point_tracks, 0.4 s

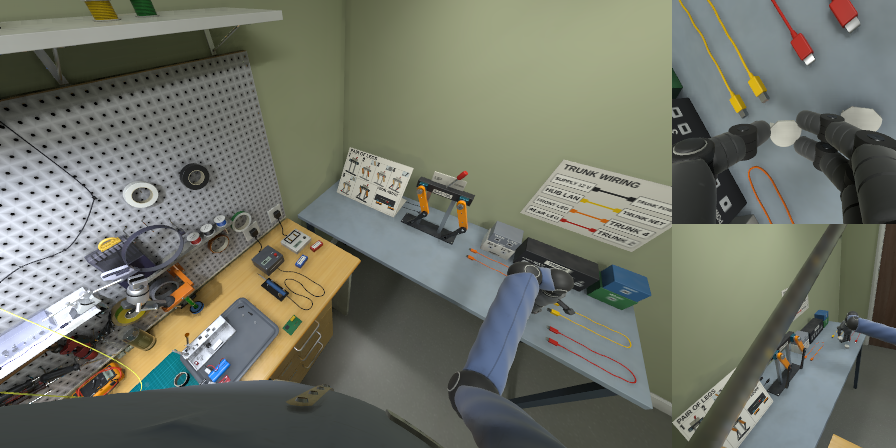R 840 324 916, 46 53 71, -85 49 19, 25, tips 0 -25 176, 15 22 177, -15 22 178. Base. Camera 960, 0 -69 -73
0: (546.5, 293.4, 0.831)
1: (545.9, 299.9, 0.912)
2: (534.8, 304.6, 0.921)
3: (0.000, -0.025, 0.176)
4: (0.015, 0.022, 0.177)
5: (-0.015, 0.022, 0.178)
base: (0.000, 0.000, 0.000)

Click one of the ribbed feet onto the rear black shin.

0: (514.8, 278.4, 0.883)
1: (519.8, 282.6, 0.962)
2: (514.4, 287.4, 0.966)
3: (0.000, -0.020, 0.174)
4: (0.015, 0.019, 0.177)
5: (-0.015, 0.017, 0.176)
